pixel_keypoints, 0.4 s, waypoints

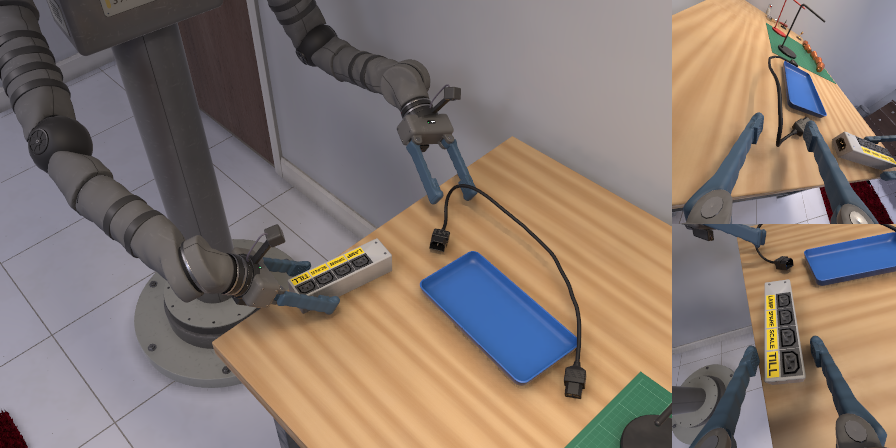R -37 107 1244, 69 17 70, 51 57 -64, 82. L 214 -59 1345, 31 87 -38, -87 10 -49, 64. Camera 986, -7 -70 -71

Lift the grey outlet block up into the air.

R398563461442550463470610462 L579329504576414512615411505
